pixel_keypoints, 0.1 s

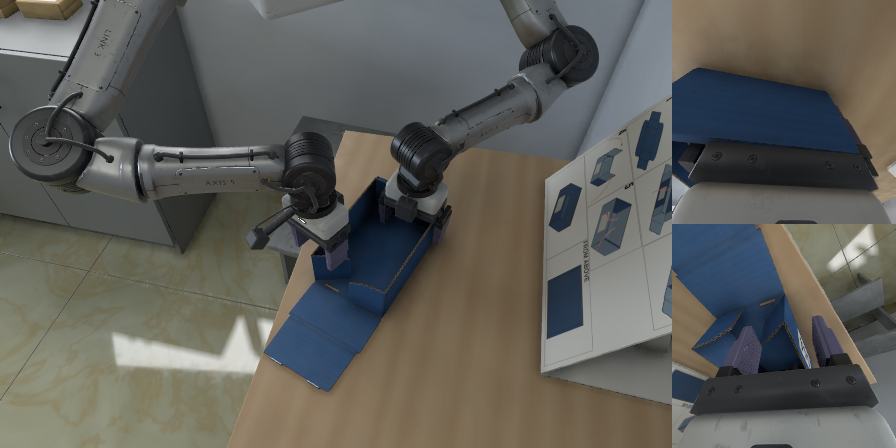R -26 37 823, 7 67 74, -72 -48 50, 64. L 141 -2 925, 4 64 77, 85 38 -36, 94. Camera 733, -4 -65 -76

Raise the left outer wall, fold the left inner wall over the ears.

R471449452502563443459500472 L581433513603519511548483511
